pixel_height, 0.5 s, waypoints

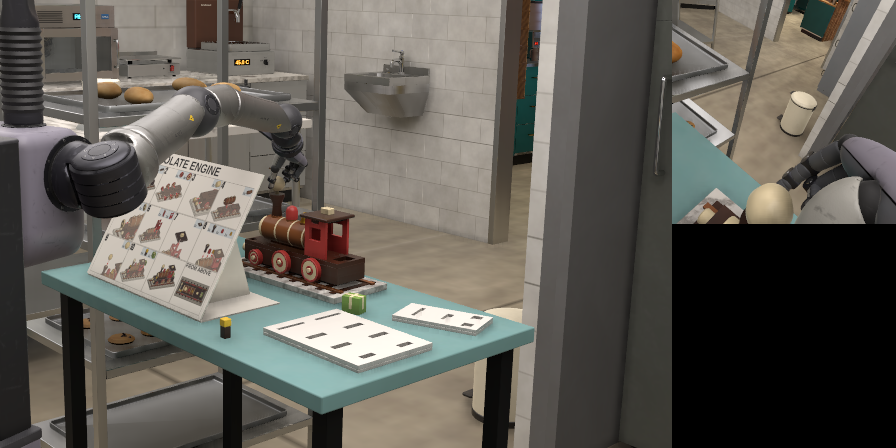R -116 414 2197, -39 88 26, 60 3 80, 17, tips 13 19 104, 13 60 105, 6 38 54, -8 36 48. Base. Camera 615, 1 22 97, 100 -2 0

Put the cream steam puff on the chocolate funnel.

R277185194500500500485t500506499i501494499m500500500r500500500 B500500500
